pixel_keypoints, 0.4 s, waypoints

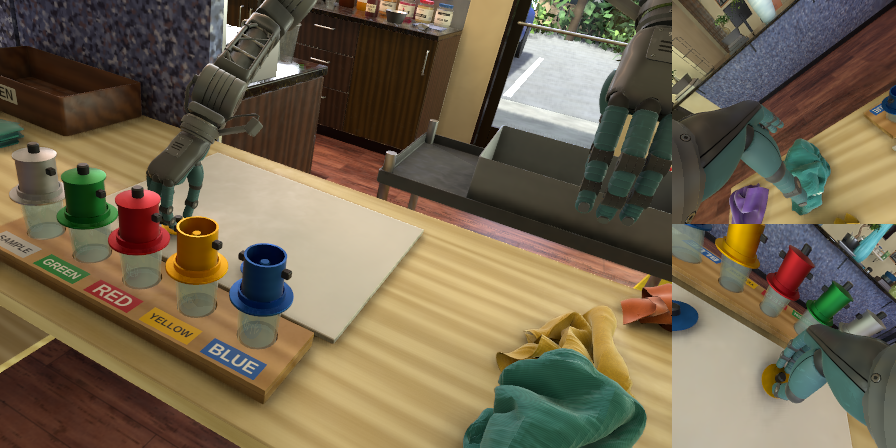R -269 -14 831, -16 86 49, -52 35 -78, 24, tips 15 27 124, 24 67 125, 6 67 125, -10 40 66. L 241 -41 452, -15 86 49, 44 -38 81, 96, tips 15 12 123, 21 -106 124, 4 -106 125, -13 -107 122. Camera 471, 15 -86 -49

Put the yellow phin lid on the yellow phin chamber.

R342389500349482494335491506t500506500i500491500m500491500r500500499 L817233500
